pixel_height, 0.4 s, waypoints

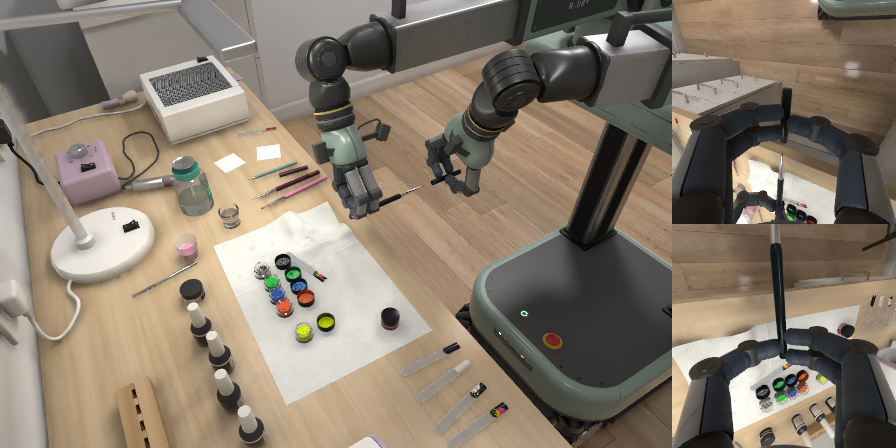R 8 534 582, 20 91 -36, 44 -41 -80, 3, tips 0 -11 131, 12 8 131, -12 8 131. L 160 535 669, -20 91 36, 44 41 -80, 3, tips 0 12 130, 12 -8 131, -12 -8 131. Camera 602, -4 69 72, 100 6 0

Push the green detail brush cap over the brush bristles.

R358213067500500500497t500516487i500488492m500488494 L432180068501499499497t500485489i500513492m500513492
